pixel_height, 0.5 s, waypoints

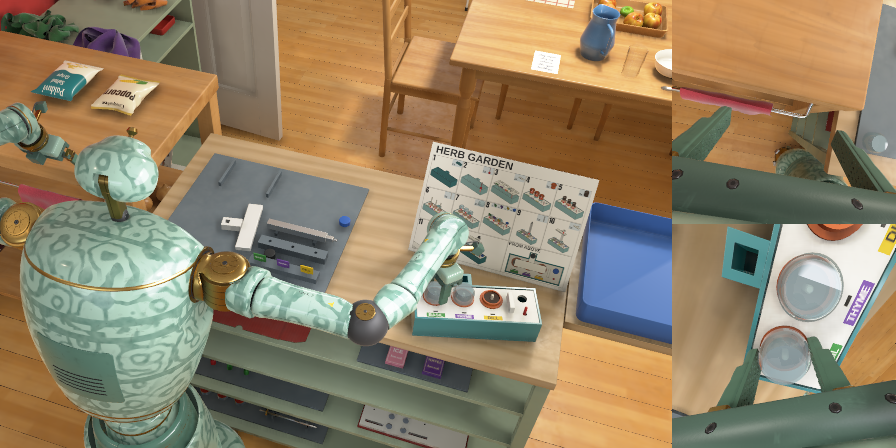R 265 1299 1048, 0 100 1, 45 0 -89, 51. L -683 1164 1350, 14 90 41, 95 -1 -31, 110. Base. Camera 1391, 1 72 70, 100 -2 0

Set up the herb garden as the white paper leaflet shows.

R435290090500500500515 L060160227 B500500500
